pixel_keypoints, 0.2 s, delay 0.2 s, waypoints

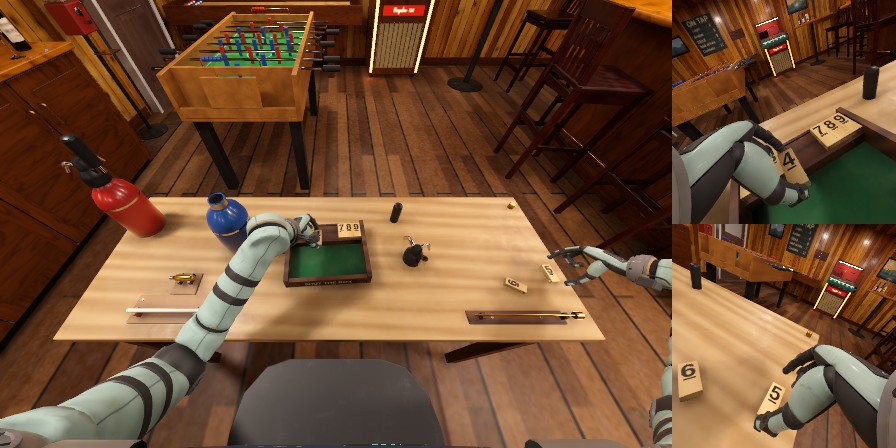R 587 117 584, -41 55 73, -1 -80 60, 41, tips 13 3 105, 13 77 106, 5 37 62. L -54 35 625, 42 53 74, 6 80 -60, 30, tips 13 -10 104, 13 -67 105, 6 -37 53. Base. Head 0 46. Camera 581, 0 -60 -80

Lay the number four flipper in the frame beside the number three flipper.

R783533501731584496714548504t500500500i500500500m500500499 L458464538481509541481495525t500488499i501512499m500501501 B500500500 E500500
